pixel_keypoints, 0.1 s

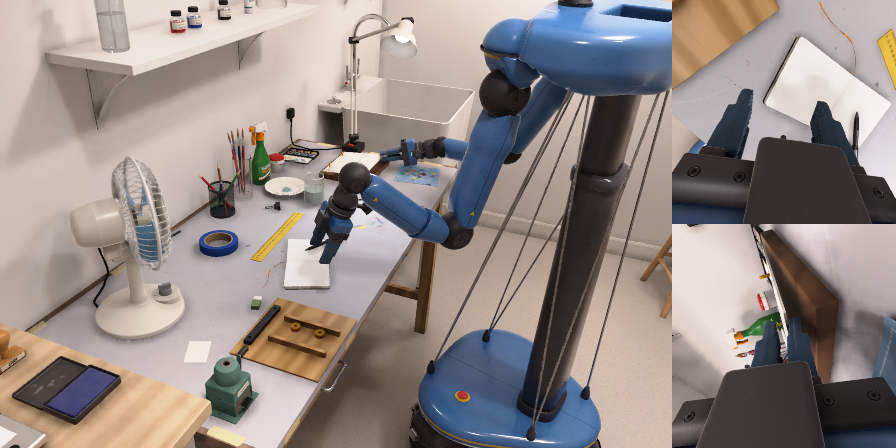R 183 -260 2240, -97 13 23, 21 90 39, 12. L -38 65 1474, -36 77 52, -36 -64 68, 60. Base. Camera 1660, 2 -87 -48

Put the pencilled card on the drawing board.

R580386497549391498551402498 L486497477463537476480568483 B500500500
